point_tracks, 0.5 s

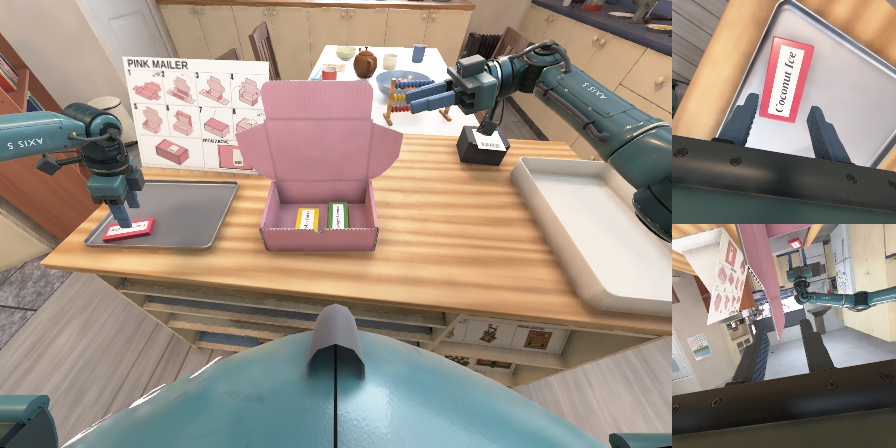R 148 -231 472, -97 19 18, 1 73 -68, 35. L -476 -26 577, -25 70 67, -24 -71 66, 55. Base. Head 0 48. Camera 1273, 0 -67 -74
0: (481.9, 82.3, 0.450)
1: (410.5, 95.0, 0.491)
2: (417.2, 106.6, 0.453)
10: (110.1, 167.5, 0.497)
11: (133.0, 201.2, 0.601)
12: (123.1, 223.3, 0.552)
base: (0.000, 0.000, 0.000)
head: (-0.001, 0.839)

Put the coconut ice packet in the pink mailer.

0: (481.7, 82.4, 0.450)
1: (410.3, 95.2, 0.491)
2: (416.9, 106.7, 0.453)
10: (117.6, 184.6, 0.525)
11: (138.8, 212.9, 0.632)
12: (128.9, 237.3, 0.578)
